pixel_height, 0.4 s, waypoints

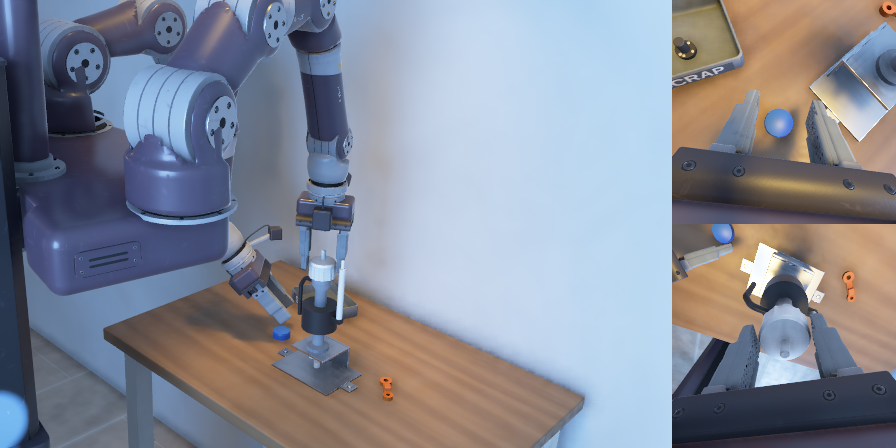R 12 579 1257, 0 100 0, 99 0 -15, 53. L -59 740 1377, 67 75 -3, -3 -1 -100, 48. Base. Camera 803, 2 37 93, 100 -6 0

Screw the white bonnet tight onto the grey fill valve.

R322254238500478500500 L283307063 B500500500
